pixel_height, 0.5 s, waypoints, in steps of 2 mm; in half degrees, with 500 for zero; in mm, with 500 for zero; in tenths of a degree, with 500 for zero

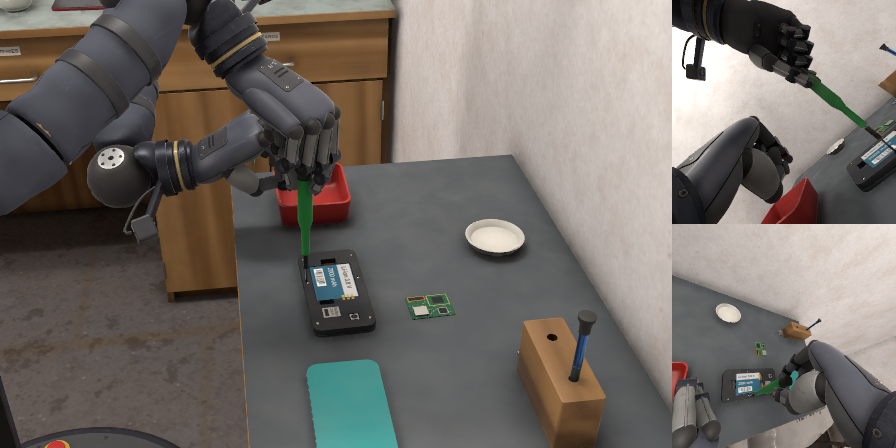R -35 467 780, 2 100 -6, 90 -4 -43, 3, tips 15 34 124, 17 58 125, 6 45 63, -10 43 56, -22 42 50. L -33 527 894, 85 49 19, -51 86 6, 0, tips 21 -44 80, 18 -48 125, 6 -43 74, -10 -40 67, -22 -39 60. Base. Camera 1489, 0 56 83, 100 1 0

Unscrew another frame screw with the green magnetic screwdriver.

R304180511500500500497t505522492i503478490m500500500r500499500l501499501 L309174481t500500499i500501500m500500500r500500500l500500500 B501500500
